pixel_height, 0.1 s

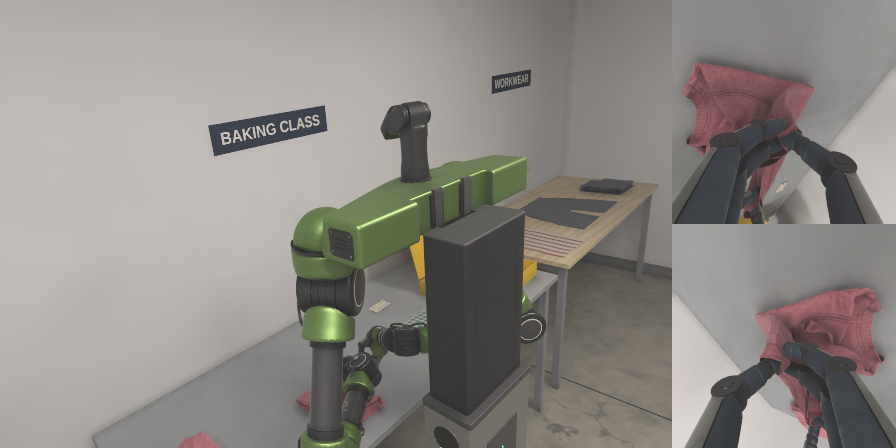R -10 897 1231, -49 81 31, 33 50 -80, 0, tips 0 -6 145, 12 7 146, -12 5 148. L -118 898 1132, -27 82 51, -77 -50 40, 0, tips 0 5 145, 12 -6 145, -12 -5 148. Base. Camera 1040, -3 32 95, 99 10 0

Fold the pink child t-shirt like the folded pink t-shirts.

R368372112502501503500t500524486i500482492m500479489 L334396112504499503500t500478486i500514493m500521489 B500500500
